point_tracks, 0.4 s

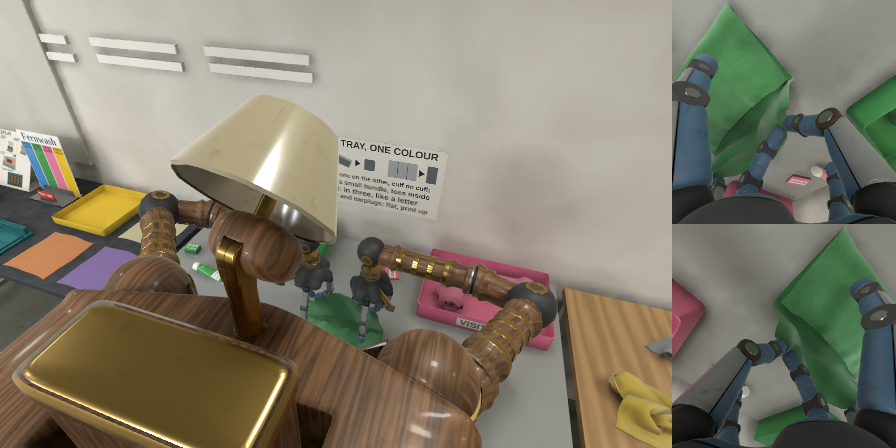R 116 278 1295, 6 71 70, -95 -18 26, 1, tips 0 -9 179, 116 0 177, -1 12 179, -116 0 177. L -69 243 1343, 5 71 70, -95 -18 25, 2, tips 0 13 175, 116 0 177, 0 -9 173, -116 0 177. Base. Camera 1908, -1 -80 -60
0: (370.3, 285.3, 1.211)
1: (373.1, 308.0, 1.292)
2: (367.0, 306.5, 1.297)
3: (0.000, -0.009, 0.179)
4: (0.116, 0.000, 0.177)
5: (-0.001, 0.012, 0.179)
6: (-0.116, 0.000, 0.177)
10: (311.6, 272.2, 1.258)
11: (312.0, 293.2, 1.346)
12: (318.0, 294.7, 1.340)
13: (0.000, 0.013, 0.175)
14: (0.116, 0.000, 0.177)
15: (0.000, -0.009, 0.173)
16: (-0.116, 0.000, 0.177)
base: (0.000, 0.000, 0.000)

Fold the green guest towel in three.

0: (367.2, 293.1, 1.185)
1: (370.7, 314.4, 1.269)
2: (364.8, 313.0, 1.274)
3: (0.000, 0.007, 0.169)
4: (0.115, 0.000, 0.177)
5: (0.000, -0.011, 0.164)
6: (-0.115, 0.000, 0.178)
10: (307.8, 279.6, 1.232)
11: (309.3, 299.3, 1.323)
12: (314.8, 300.6, 1.318)
13: (0.000, 0.006, 0.171)
15: (0.000, 0.001, 0.167)
